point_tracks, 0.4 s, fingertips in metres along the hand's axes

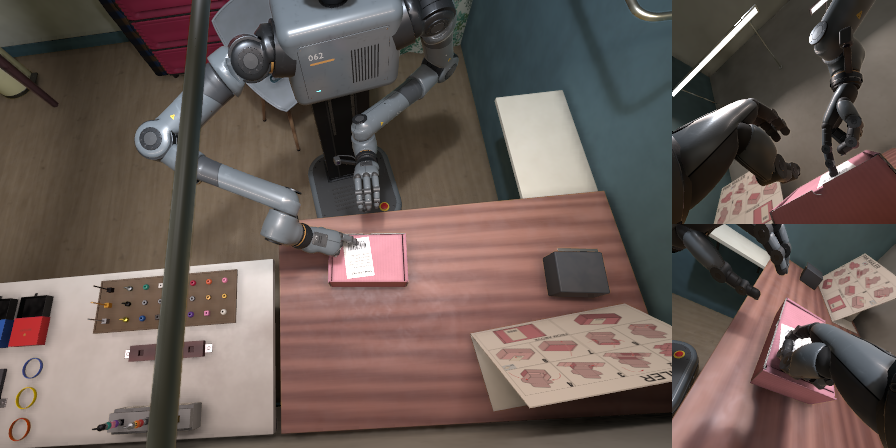R -13 57 1028, 9 25 96, 98 14 -13, 0, tips 35 78 95, 30 116 118, 6 40 65, -13 38 59. L 77 -50 987, 7 100 -4, 7 3 100, 47, tips 17 -15 123, 26 -78 125, 6 -78 125, -15 -79 121. Base. Camera 1858, -10 -34 -94
0: (325.6, 233.6, 0.912)
1: (327.0, 242.4, 1.029)
2: (333.9, 243.4, 1.026)
3 thumb: (0.035, 0.078, 0.095)
4 index: (0.030, 0.116, 0.118)
5 middle: (0.006, 0.040, 0.065)
6 ring: (-0.013, 0.038, 0.059)
10: (359.9, 161.5, 0.992)
11: (363.0, 205.7, 1.020)
12: (363.1, 203.7, 0.954)
13 thumb: (0.017, -0.015, 0.123)
14 index: (0.026, -0.078, 0.125)
15 middle: (0.006, -0.078, 0.125)
16 ring: (-0.015, -0.079, 0.121)
base: (0.000, 0.000, 0.000)

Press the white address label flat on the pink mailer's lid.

0: (325.2, 233.9, 0.889)
1: (325.4, 242.6, 1.006)
2: (332.5, 243.7, 1.004)
3 thumb: (0.036, 0.077, 0.095)
4 index: (0.029, 0.108, 0.121)
6 ring: (-0.013, 0.038, 0.060)
10: (359.9, 161.8, 0.991)
11: (363.0, 206.1, 1.020)
12: (363.2, 204.1, 0.954)
14 index: (0.026, -0.077, 0.125)
15 middle: (0.006, -0.079, 0.125)
16 ring: (-0.016, -0.078, 0.121)
